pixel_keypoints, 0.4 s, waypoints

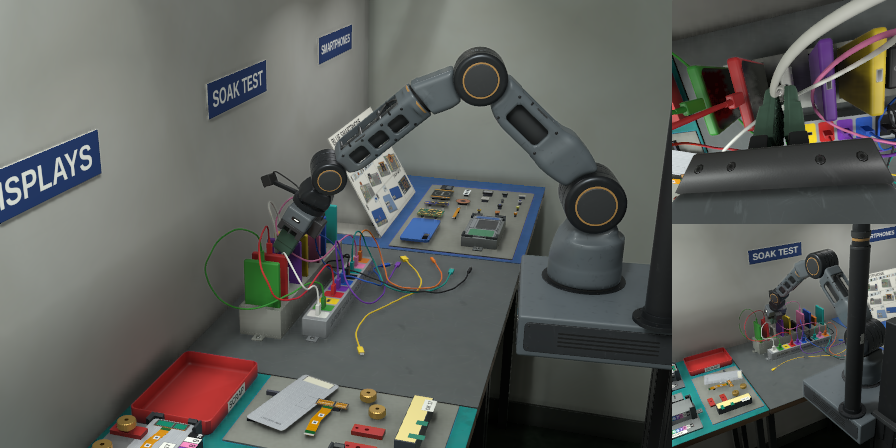R -104 43 1779, -48 76 44, 31 -32 90, 6. Base. Camera 802, 0 -94 -34

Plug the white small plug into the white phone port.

R475466501447537503450532499 B500500500
